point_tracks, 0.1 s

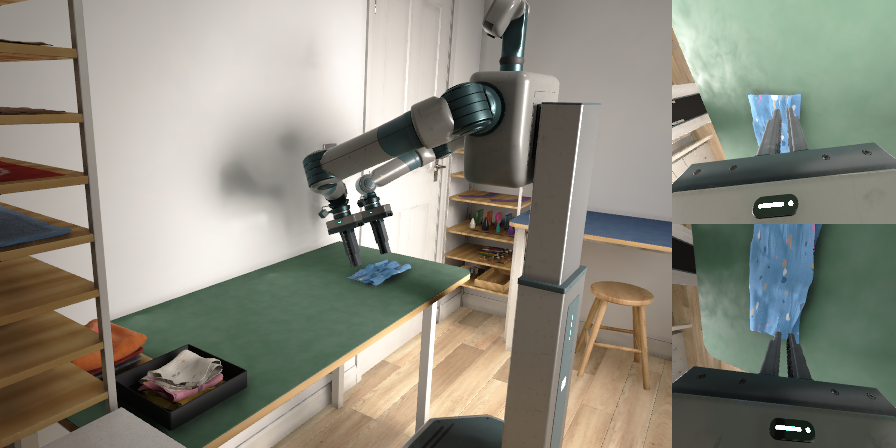R 185 99 1977, 28 96 0, -75 22 62, 11. L 70 135 1824, 28 96 0, -75 22 62, 11. Base. Camera 1396, 2 -97 -24
0: (375.3, 218.7, 1.977)
1: (387.4, 248.5, 1.967)
2: (380.7, 250.0, 1.987)
10: (345.4, 228.7, 1.824)
11: (351.6, 262.5, 1.834)
12: (358.5, 260.9, 1.815)
base: (0.000, 0.000, 0.000)

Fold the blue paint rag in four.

0: (381.5, 218.2, 1.960)
1: (389.4, 249.4, 1.963)
2: (382.6, 249.6, 1.982)
10: (351.8, 228.2, 1.806)
11: (353.6, 262.1, 1.828)
12: (360.4, 262.0, 1.810)
